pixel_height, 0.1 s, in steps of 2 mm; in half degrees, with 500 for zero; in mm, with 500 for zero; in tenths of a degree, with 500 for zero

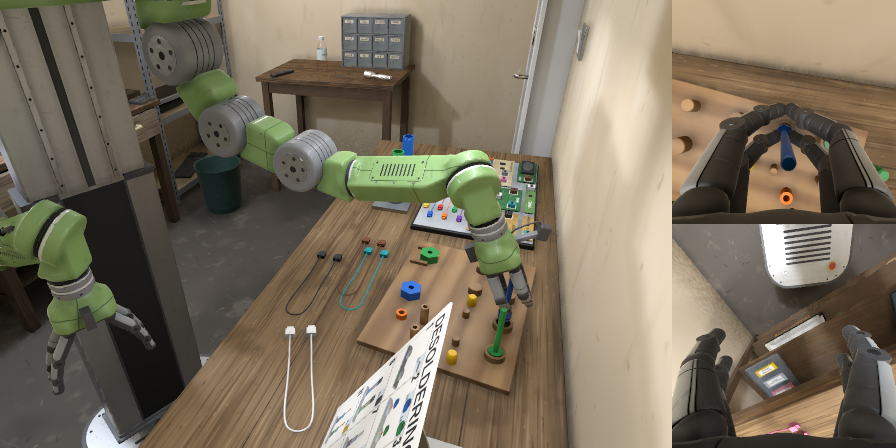R -414 586 555, 0 100 0, 78 0 63, 126, tips 18 -74 147, 18 74 147, -18 74 147, -18 -74 147. L 308 548 637, 41 91 -10, -23 0 -97, 0, tips 19 8 146, 18 -5 146, -18 -10 147, -18 12 147. Base. Camera 1427, -1 51 86, 100 3 0

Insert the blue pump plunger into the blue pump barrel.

R102357421 L514277458500497500500t500498499i500504498m500508497r500493497 B500500500
